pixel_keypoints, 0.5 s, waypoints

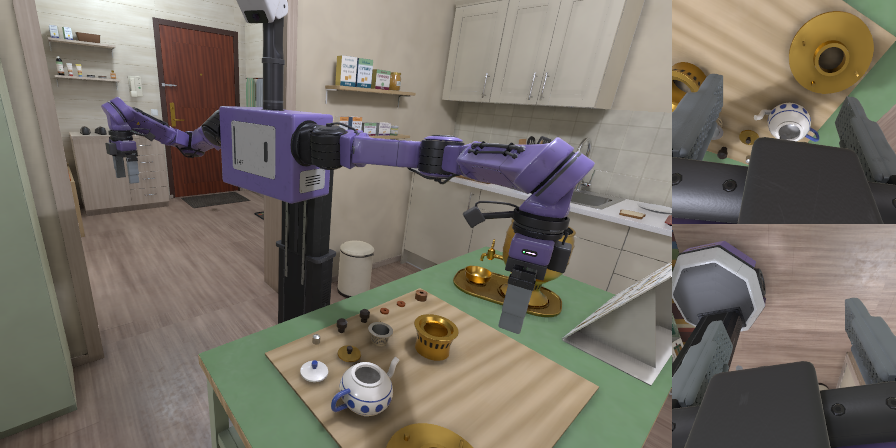R -708 -160 1192, -6 94 34, -77 -26 58, 94. L 279 128 543, -6 94 33, -56 25 -79, 94. Base. Camera 578, 6 -94 -34

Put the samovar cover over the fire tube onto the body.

R287374500 L659625509618742542664705481
